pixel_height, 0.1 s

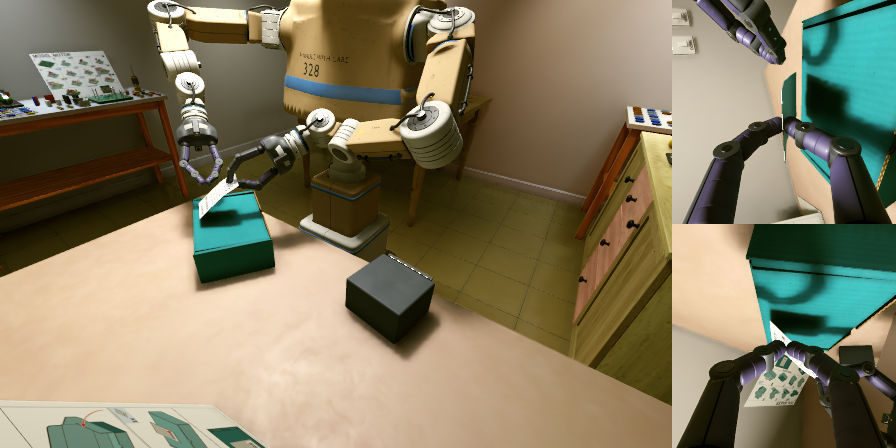R -310 320 683, 22 71 -66, 92 6 38, 0, tips 0 -6 146, 0 10 146. L -226 305 646, -85 42 -33, 39 91 15, 0, tips 0 6 145, 0 -6 146. Base. Camera 465, 1 54 84, 100 -2 0

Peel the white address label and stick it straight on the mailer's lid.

R203179144500502501500t500502500i500495500 L236188138501500497500t500494497i500512494 B500500500
